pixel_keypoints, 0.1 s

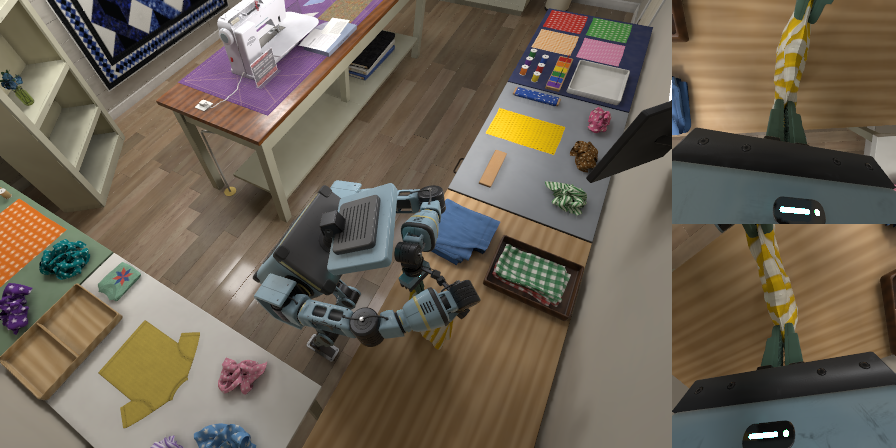R 385 307 1304, 2 46 89, 71 -63 32, 5. L 304 242 1360, 34 71 62, -71 62 -32, 3. Base. Camera 1576, -8 -56 -82

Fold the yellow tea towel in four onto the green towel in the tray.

R619616491607636492615625493 L580561498586596497588593494
